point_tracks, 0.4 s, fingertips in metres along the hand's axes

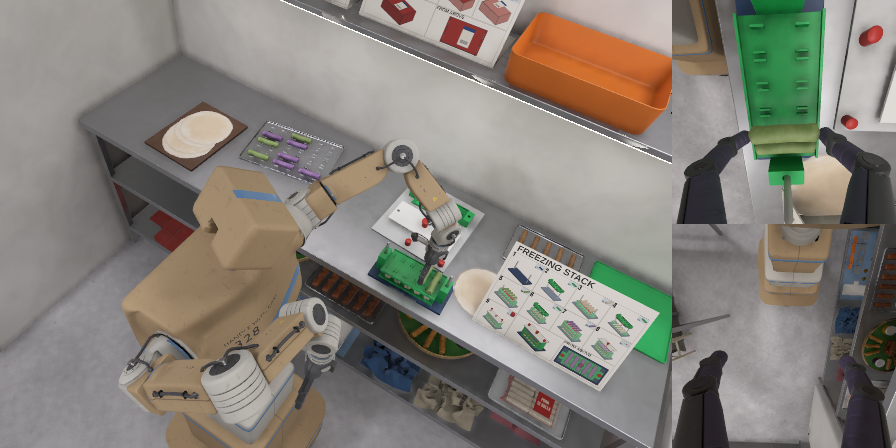R -47 371 1204, -9 62 78, 52 -63 57, 126, tips 0 -74 146, 0 74 147. L 291 153 1601, -9 62 78, 53 -63 57, 77, tips 0 48 146, 0 -46 146. Base. Camera 1414, 9 -62 -78
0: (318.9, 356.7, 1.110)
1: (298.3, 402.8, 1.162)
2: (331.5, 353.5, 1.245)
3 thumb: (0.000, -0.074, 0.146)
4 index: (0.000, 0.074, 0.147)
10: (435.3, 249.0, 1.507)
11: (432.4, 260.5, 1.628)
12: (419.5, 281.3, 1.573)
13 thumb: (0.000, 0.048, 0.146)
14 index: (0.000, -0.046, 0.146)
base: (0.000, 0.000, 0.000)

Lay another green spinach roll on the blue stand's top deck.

0: (318.8, 356.6, 1.110)
1: (298.2, 402.8, 1.162)
2: (331.4, 353.5, 1.245)
10: (433.3, 253.3, 1.525)
11: (429.5, 265.9, 1.641)
12: (418.8, 283.6, 1.595)
13 thumb: (0.000, 0.045, 0.146)
14 index: (0.000, -0.043, 0.146)
